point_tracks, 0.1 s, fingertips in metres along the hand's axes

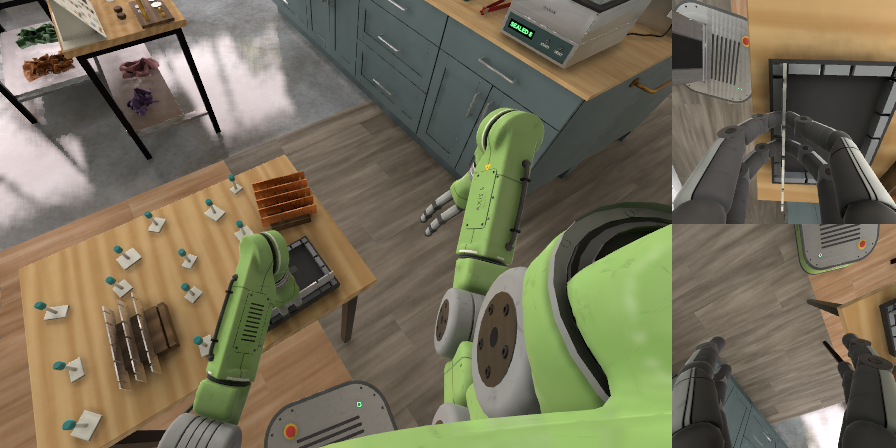R 276 -6 733, 0 54 84, -99 12 -8, 126, tips 18 -74 147, 18 74 147, -18 74 147, -18 -74 147. L -120 188 795, 4 53 85, -55 -70 46, 0, tips 18 6 146, 18 -7 146, -18 -6 146, -18 6 145. Base. Camera 1588, 0 -54 -84
0: (477.3, 186.7, 0.631)
1: (488.3, 216.5, 0.738)
2: (426.1, 223.9, 0.727)
3 thumb: (0.018, -0.074, 0.147)
4 index: (0.018, 0.074, 0.147)
5 middle: (-0.018, 0.074, 0.147)
6 ring: (-0.018, -0.074, 0.147)
10: (276.6, 281.2, 0.693)
11: (283.9, 296.3, 0.799)
12: (287.8, 302.9, 0.790)
13 thumb: (0.018, 0.006, 0.146)
14 index: (0.018, -0.007, 0.146)
15 middle: (-0.018, -0.006, 0.146)
16 ring: (-0.018, 0.006, 0.145)
base: (0.000, 0.000, 0.000)

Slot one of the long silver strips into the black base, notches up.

0: (477.3, 186.7, 0.631)
1: (488.3, 216.5, 0.738)
2: (426.1, 224.0, 0.727)
10: (275.9, 282.0, 0.694)
11: (283.3, 296.9, 0.800)
12: (287.3, 303.4, 0.791)
13 thumb: (0.018, -0.018, 0.131)
14 index: (0.018, 0.028, 0.122)
15 middle: (-0.018, 0.028, 0.122)
16 ring: (-0.018, -0.027, 0.122)
